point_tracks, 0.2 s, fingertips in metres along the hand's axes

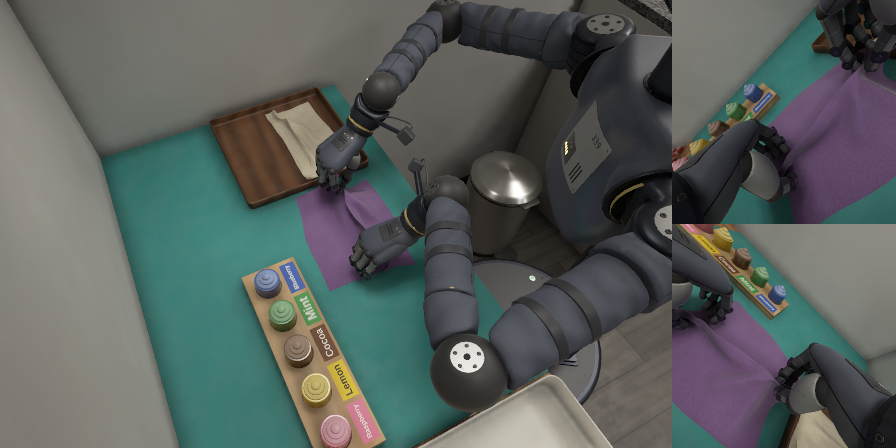R 9 -82 1017, -1 58 82, -81 47 -34, 0, tips 16 41 123, 22 55 126, 4 57 125, -13 51 122, -28 53 109. L 81 71 955, -1 57 82, 98 -17 13, 32, tips 15 -25 123, 20 -71 124, 4 -72 124, -12 -71 122, -28 -73 110. Base. Camera 837, 0 -57 -82
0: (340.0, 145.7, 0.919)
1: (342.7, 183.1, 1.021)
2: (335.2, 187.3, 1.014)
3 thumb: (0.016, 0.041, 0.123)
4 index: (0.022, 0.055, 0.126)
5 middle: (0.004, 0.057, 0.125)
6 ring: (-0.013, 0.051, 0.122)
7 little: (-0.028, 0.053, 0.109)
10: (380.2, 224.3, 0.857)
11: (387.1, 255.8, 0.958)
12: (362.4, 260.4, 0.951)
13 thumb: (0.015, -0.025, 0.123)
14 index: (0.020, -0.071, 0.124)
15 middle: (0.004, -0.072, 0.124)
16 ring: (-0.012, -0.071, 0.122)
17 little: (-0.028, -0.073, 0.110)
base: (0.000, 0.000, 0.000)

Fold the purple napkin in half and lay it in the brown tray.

0: (339.8, 145.9, 0.919)
1: (342.5, 183.3, 1.021)
2: (335.0, 187.4, 1.014)
3 thumb: (0.016, 0.051, 0.120)
4 index: (0.020, 0.047, 0.122)
5 middle: (0.004, 0.055, 0.124)
10: (379.2, 224.7, 0.856)
11: (383.4, 257.1, 0.957)
12: (363.5, 260.6, 0.951)
13 thumb: (0.016, -0.034, 0.122)
14 index: (0.020, -0.067, 0.124)
15 middle: (0.004, -0.068, 0.124)
16 ring: (-0.012, -0.067, 0.122)
17 little: (-0.028, -0.069, 0.110)
